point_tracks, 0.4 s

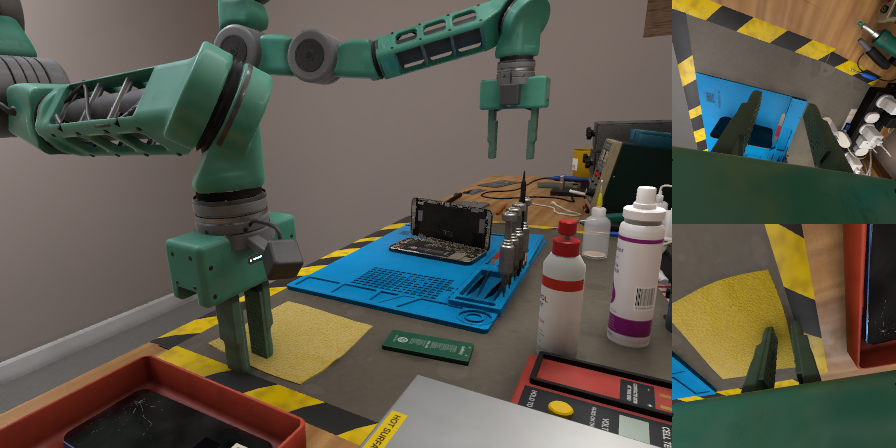R -82 136 430, 6 96 27, -60 25 -76, 20. L 326 -126 829, 3 97 23, 85 10 -53, 56. Camera 228, -4 -97 -23
0: (235.6, 245.5, 0.398)
1: (265.2, 353.4, 0.445)
2: (234.8, 373.4, 0.415)
10: (513.6, 88.7, 0.801)
11: (531.5, 156.1, 0.809)
12: (488.9, 155.4, 0.849)

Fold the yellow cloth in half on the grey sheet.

0: (240.1, 250.4, 0.403)
1: (262.5, 360.1, 0.445)
2: (247.7, 370.4, 0.429)
10: (513.6, 88.6, 0.801)
11: (531.5, 156.0, 0.810)
12: (489.0, 155.3, 0.849)
